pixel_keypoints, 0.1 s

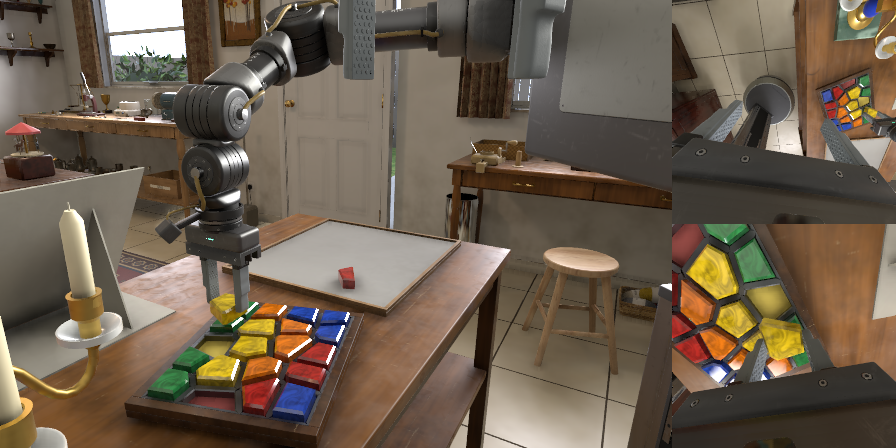R -171 118 740, 1 96 29, -86 -14 49, 49. L 54 -95 269, 0 96 29, -64 -22 73, 110. Base. Camera 406, 0 -96 -29

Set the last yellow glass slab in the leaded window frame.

R371519453396635467360628442 L607060498517256499702244499 B500500500
